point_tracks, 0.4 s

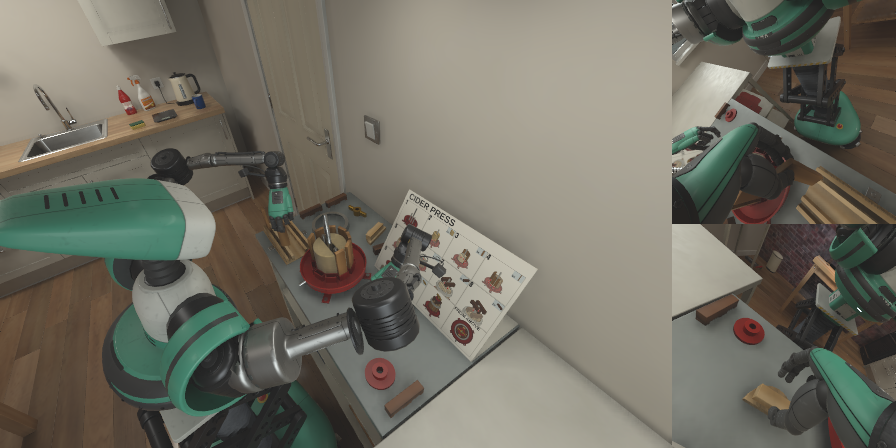R 152 236 874, 12 76 64, -84 42 -35, 44, tips 15 18 124, 24 76 125, 6 76 125, -10 40 66, -21 38 59. L -187 5 1026, 5 63 78, -7 -77 63, 6, tips 15 -37 124, 24 -58 125, 6 -57 125, -10 -43 56, -22 -42 51. Base. Camera 831, -11 -76 -64
0: (388.0, 278.1, 0.798)
1: (396.7, 299.6, 0.885)
2: (379.5, 311.1, 0.863)
3: (0.015, 0.018, 0.124)
4: (0.024, 0.076, 0.125)
5: (0.006, 0.076, 0.125)
6: (-0.010, 0.040, 0.066)
7: (-0.021, 0.038, 0.059)
10: (271.9, 200.0, 0.932)
11: (279.6, 221.5, 1.034)
12: (279.2, 227.5, 1.018)
13: (0.015, -0.037, 0.124)
14: (0.024, -0.058, 0.125)
15: (0.006, -0.057, 0.125)
16: (-0.010, -0.043, 0.056)
17: (-0.022, -0.042, 0.051)
base: (0.000, 0.000, 0.000)

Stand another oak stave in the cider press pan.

0: (387.9, 278.2, 0.797)
1: (396.7, 299.7, 0.885)
2: (379.4, 311.2, 0.862)
3: (0.015, 0.017, 0.124)
4: (0.024, 0.077, 0.125)
5: (0.006, 0.077, 0.125)
6: (-0.010, 0.040, 0.065)
7: (-0.021, 0.039, 0.059)
10: (272.6, 206.7, 0.893)
11: (285.6, 227.5, 0.994)
12: (282.3, 232.3, 0.984)
13: (0.016, -0.055, 0.117)
14: (0.022, -0.048, 0.122)
15: (0.005, -0.047, 0.121)
17: (-0.021, -0.041, 0.051)
